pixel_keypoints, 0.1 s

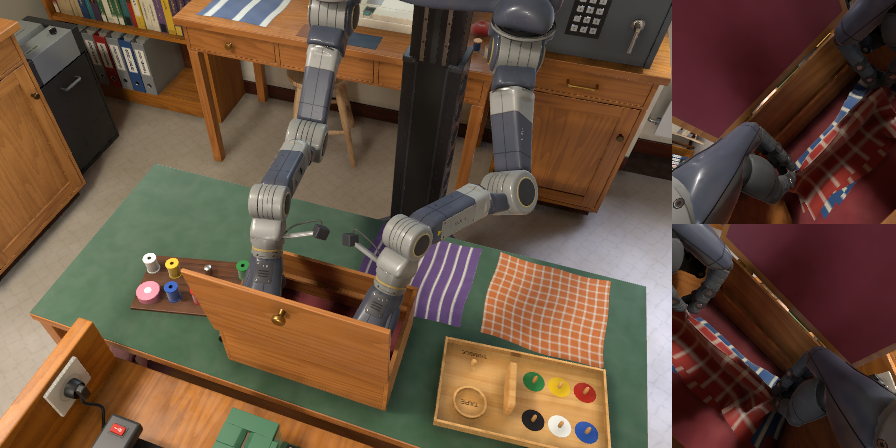R -123 182 1126, 2 67 74, -15 74 -66, 0, tips 15 33 124, 23 44 123, 5 44 124, -10 43 56, -22 42 51. L 57 228 1082, 1 67 75, 52 -64 56, 0, tips 16 -32 123, 23 -45 124, 6 -43 124, -10 -42 56, -22 -41 51. Base. Camera 1040, -2 -67 -75

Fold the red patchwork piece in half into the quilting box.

R431584501440628503437644499t501511496i498496498m500496498r500500500l501499500 L529627502t501490497i498505498m499504498r500500500l500500500 B500500500
